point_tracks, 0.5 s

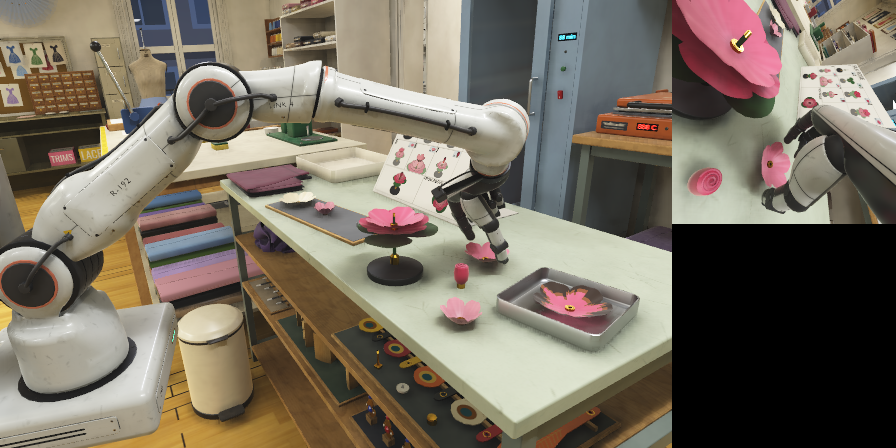R 300 37 890, 41 82 40, -23 -33 92, 64, tips 21 8 177, 21 125 178, 9 62 105, -14 57 94, -31 55 85. Base. Camera 398, -6 -94 -34
0: (465.4, 191.3, 0.842)
1: (494.6, 249.5, 0.852)
2: (472.1, 234.1, 0.929)
3: (0.021, 0.008, 0.177)
4: (0.021, 0.125, 0.178)
5: (0.009, 0.062, 0.105)
6: (-0.014, 0.057, 0.094)
7: (-0.031, 0.055, 0.085)
base: (0.000, 0.000, 0.000)

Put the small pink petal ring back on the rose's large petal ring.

0: (465.2, 196.6, 0.846)
1: (493.1, 253.6, 0.859)
2: (472.9, 239.7, 0.929)
3: (0.022, 0.015, 0.177)
4: (0.021, 0.120, 0.178)
7: (-0.030, 0.055, 0.085)
